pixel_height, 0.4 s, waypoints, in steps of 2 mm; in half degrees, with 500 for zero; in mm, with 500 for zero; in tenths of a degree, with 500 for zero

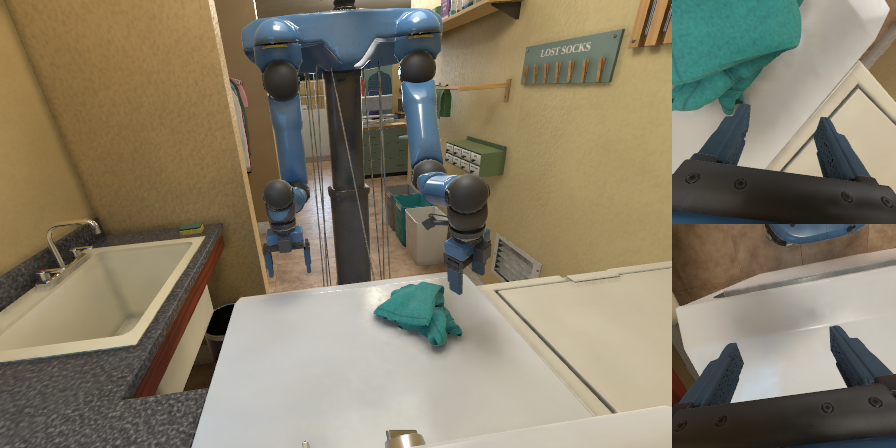R -163 460 748, 0 100 0, 99 0 11, 94. L 272 423 602, 16 98 15, 81 -22 54, 70. Base. Camera 1478, -3 40 91, 100 7 0

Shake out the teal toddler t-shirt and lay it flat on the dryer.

R289268509 L467277527 B509484500
